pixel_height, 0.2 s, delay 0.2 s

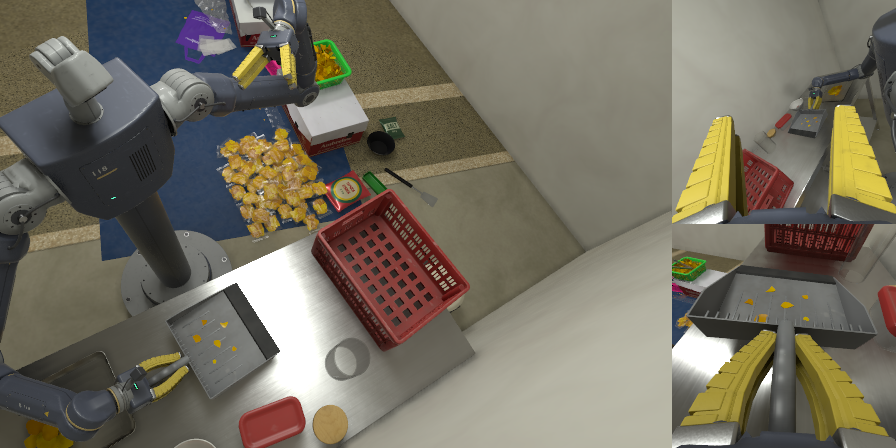R -203 1222 117, 72 46 52, 58 0 -81, 17. L -37 793 725, -22 7 -97, -87 43 23, 110. Camera 1296, 16 90 41, 98 -18 0

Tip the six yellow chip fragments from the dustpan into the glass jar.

R181362099501503499483 L262083502
